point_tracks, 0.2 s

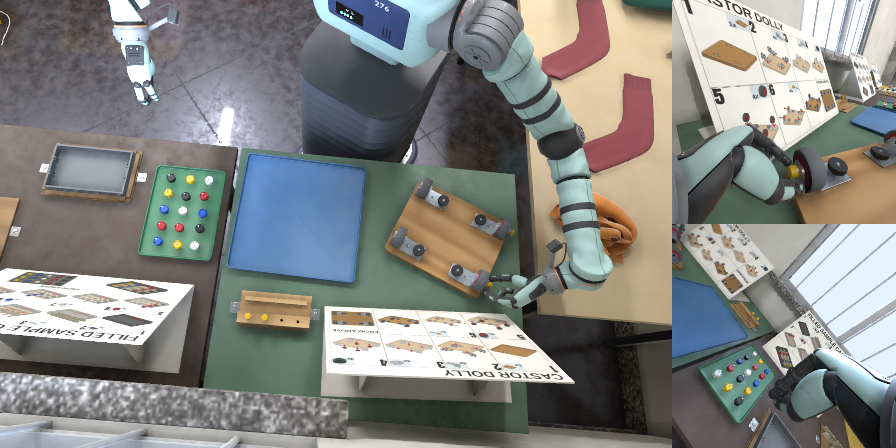R -384 -265 969, -6 48 88, 7 88 -47, 0, tips 9 36 102, 19 38 104, 2 42 106. L 353 142 1054, -71 -14 69, 47 -82 31, 11, tips 13 -22 104, 13 -55 106, 6 -37 55. Base. Camera 1065, 6 -32 -94
0: (133.5, 50.8, 0.864)
1: (152.4, 93.2, 0.974)
2: (151.3, 100.4, 0.964)
3: (0.009, 0.036, 0.102)
4: (0.019, 0.038, 0.104)
5: (0.002, 0.042, 0.106)
10: (543.5, 298.8, 0.970)
11: (492.3, 279.5, 1.059)
12: (487.3, 291.3, 1.049)
13: (0.013, -0.022, 0.104)
14: (0.013, -0.055, 0.106)
15: (0.006, -0.037, 0.055)
base: (0.000, 0.000, 0.000)

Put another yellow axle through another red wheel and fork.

3: (0.009, 0.037, 0.102)
4: (0.018, 0.037, 0.104)
5: (0.003, 0.041, 0.105)
10: (543.5, 298.7, 0.971)
11: (492.4, 279.4, 1.059)
12: (487.4, 291.3, 1.049)
13: (0.013, -0.023, 0.104)
14: (0.012, -0.057, 0.105)
15: (0.005, -0.037, 0.060)
